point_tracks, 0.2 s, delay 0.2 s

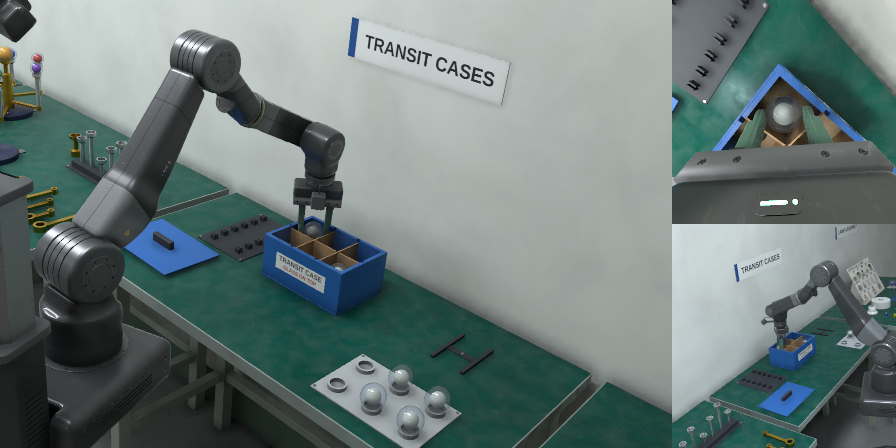R -53 9 1841, -12 84 54, 99 7 11, 49. Base. Camera 1729, 11 -89 -44
0: (318.0, 182.9, 1.776)
1: (298.0, 225.6, 1.837)
2: (326.9, 227.7, 1.845)
base: (0.000, 0.000, 0.000)

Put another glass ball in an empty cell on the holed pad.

0: (317.0, 190.8, 1.786)
1: (298.4, 233.0, 1.847)
2: (324.8, 234.9, 1.854)
